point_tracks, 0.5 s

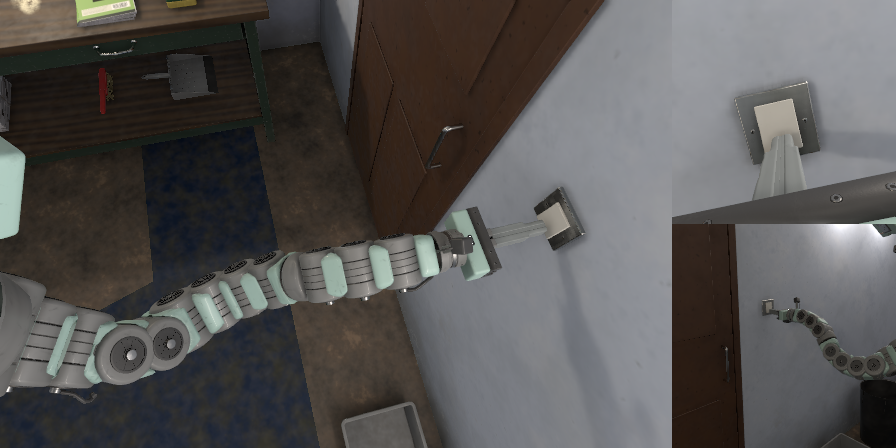R 344 8 704, 97 -21 13, 24 90 -35, 0. Base. Camera 1916, 4 -37 -93
0: (470.3, 242.8, 0.688)
1: (532.4, 222.5, 0.708)
2: (537.2, 233.0, 0.701)
base: (0.000, 0.000, 0.000)

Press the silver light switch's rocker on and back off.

0: (476.4, 241.4, 0.690)
1: (538.0, 221.0, 0.710)
2: (542.9, 231.7, 0.702)
